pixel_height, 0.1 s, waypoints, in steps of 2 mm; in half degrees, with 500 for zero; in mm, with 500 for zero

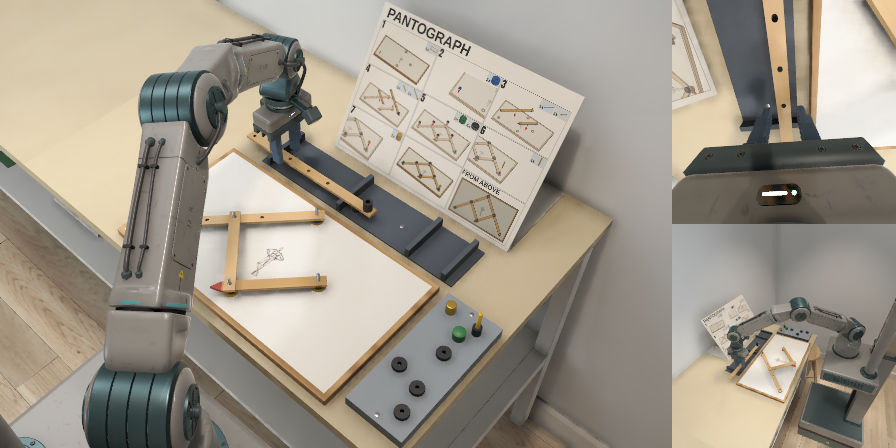R -113 1008 1063, 0 100 0, -68 0 -74, 36. Camera 1853, -1 76 65, 100 2 0

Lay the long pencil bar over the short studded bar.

R286155416501500500500
